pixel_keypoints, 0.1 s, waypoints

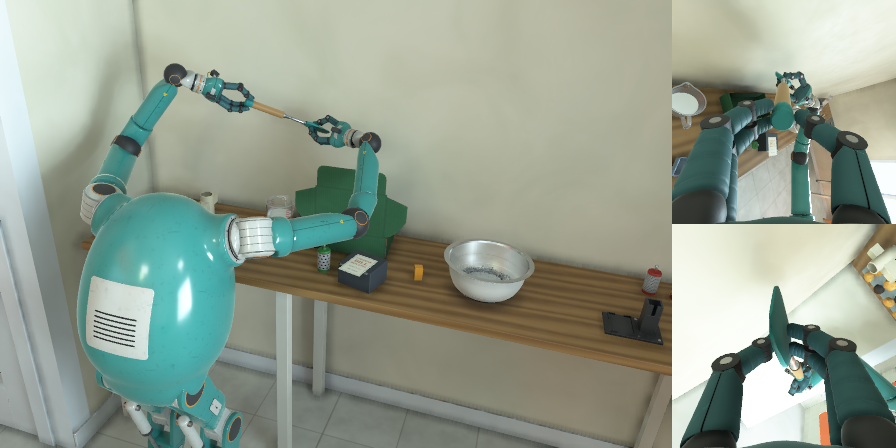R -70 -329 2009, -76 -31 57, -42 91 -6, 4, tips 0 -11 146, 12 9 146, -12 11 145. L -289 -399 1920, 88 26 39, 47 -49 -74, 22, tips 0 20 146, 12 -19 147, -12 -19 147. Base. Camera 1027, 3 -89 -45

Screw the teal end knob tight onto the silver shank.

R505366500479352500478357500t500531480i500481491m500468480 L375297500412313503409319496t500494500i500505500m500506500 B500500500
